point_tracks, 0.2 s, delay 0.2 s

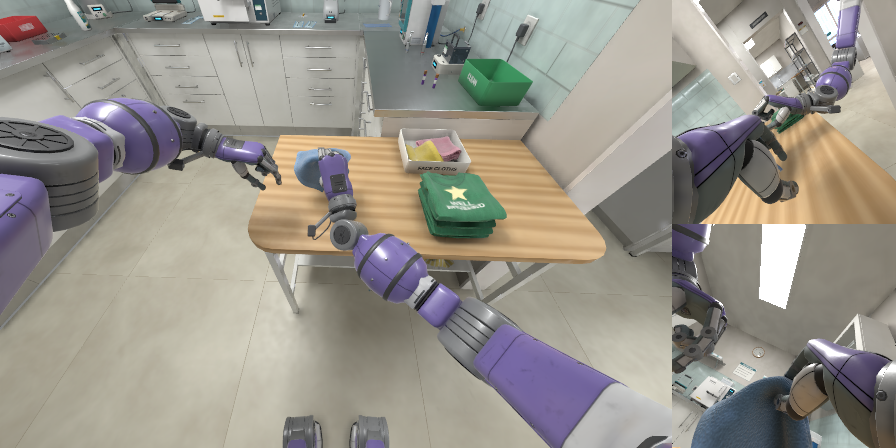R -36 -172 578, -24 -62 75, -5 -76 -64, 1, tips 15 37 123, 16 60 125, 6 45 63, -10 43 56. L -173 -106 583, 38 57 73, -93 24 29, 20, tips 15 -22 124, 16 -71 125, 6 -44 74, -10 -40 66. Base. Head 0 52. Camera 1311, 0 -62 -78
0: (331.5, 178.1, 0.488)
1: (321.3, 160.3, 0.585)
2: (320.5, 152.6, 0.571)
3: (0.015, 0.037, 0.123)
4: (0.016, 0.060, 0.125)
5: (0.006, 0.045, 0.063)
6: (-0.010, 0.043, 0.056)
10: (236.5, 143.8, 0.495)
11: (262.2, 184.4, 0.589)
12: (275.2, 179.9, 0.577)
13: (0.015, -0.022, 0.124)
14: (0.016, -0.071, 0.125)
15: (0.006, -0.044, 0.074)
16: (-0.010, -0.040, 0.066)
base: (0.000, 0.000, 0.000)
head: (-0.002, 0.902)

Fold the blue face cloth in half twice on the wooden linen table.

0: (329.6, 167.6, 0.510)
1: (320.0, 152.0, 0.607)
2: (319.3, 144.7, 0.594)
3: (0.016, 0.049, 0.119)
4: (0.019, 0.044, 0.119)
5: (0.006, 0.044, 0.064)
6: (-0.010, 0.042, 0.056)
10: (236.5, 143.8, 0.495)
11: (262.2, 184.4, 0.588)
12: (275.2, 179.9, 0.577)
13: (0.015, -0.023, 0.124)
14: (0.015, -0.071, 0.125)
16: (-0.010, -0.041, 0.065)
